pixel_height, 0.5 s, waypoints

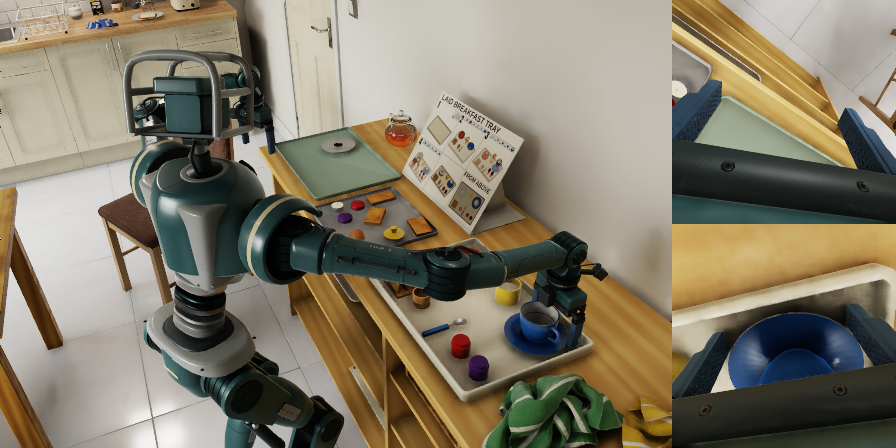R 432 951 997, 1 100 1, 37 0 -93, 110. L -281 761 1623, 0 100 0, -73 0 69, 110. Base. Camera 976, -3 55 84, 100 6 0

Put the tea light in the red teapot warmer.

R553293102501502501495 L258144215 B500500500
